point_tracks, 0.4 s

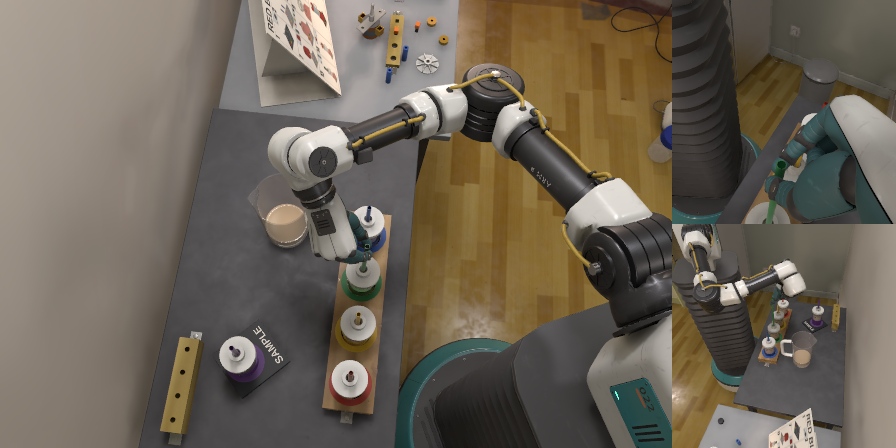R 52 42 1048, 50 29 82, 3 94 -35, 0, tips 16 38 124, 16 55 125, 6 45 63, -10 42 56, -22 41 51. Base. Camera 1275, 0 -36 -93
0: (330.0, 227.8, 0.950)
1: (364.8, 242.2, 1.051)
2: (365.4, 253.3, 1.044)
3: (0.016, 0.038, 0.124)
4: (0.016, 0.055, 0.125)
5: (0.006, 0.045, 0.063)
6: (-0.010, 0.042, 0.056)
7: (-0.022, 0.041, 0.051)
base: (0.000, 0.000, 0.000)

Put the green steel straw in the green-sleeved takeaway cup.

0: (330.1, 229.0, 0.974)
1: (364.1, 243.0, 1.076)
2: (364.7, 253.8, 1.069)
3: (0.016, 0.049, 0.121)
4: (0.018, 0.043, 0.120)
